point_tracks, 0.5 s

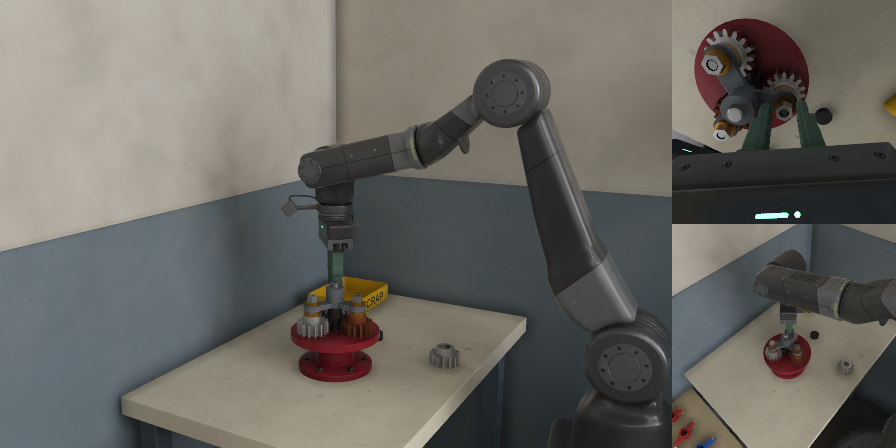R -1 108 1342, 1 98 21, -18 -20 96, 26. Base. Camera 1347, -1 -98 -21
0: (333.9, 218.1, 1.317)
1: (336.5, 282.6, 1.320)
2: (332.2, 275.8, 1.364)
base: (0.000, 0.000, 0.000)

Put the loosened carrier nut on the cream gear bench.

0: (333.8, 218.2, 1.316)
1: (335.5, 280.7, 1.332)
2: (333.1, 277.7, 1.351)
